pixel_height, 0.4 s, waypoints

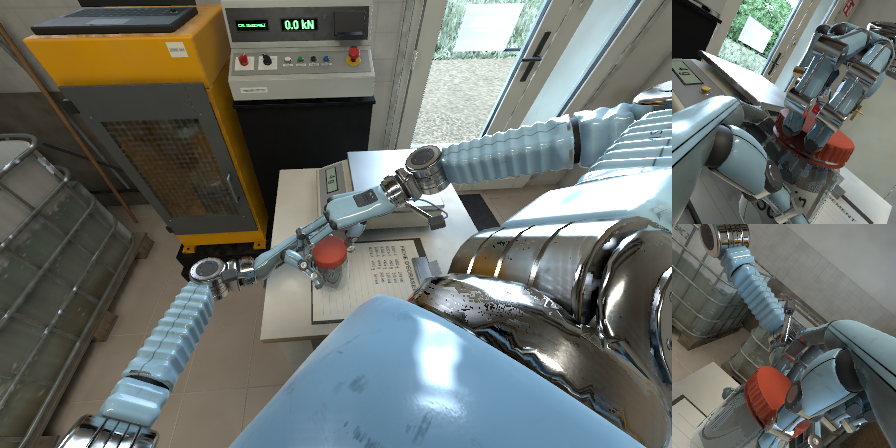R -9 438 304, -17 98 -8, -95 -19 -26, 75, tips 16 45 129, 28 135 128, 7 137 128, -9 65 58, -22 63 51. L -19 495 301, 84 34 -43, -49 9 -87, 78, tips 14 -39 128, 24 -135 129, 6 -133 128, -12 -129 124, -28 -134 107. Camera 585, 0 76 65, 100 0 0

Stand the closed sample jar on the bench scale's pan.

R330242167499506500485t505517500i496483501m499485499r499500500l500500500 L322259094500496501506t500504500i500496500m500496500r500495500l500496500
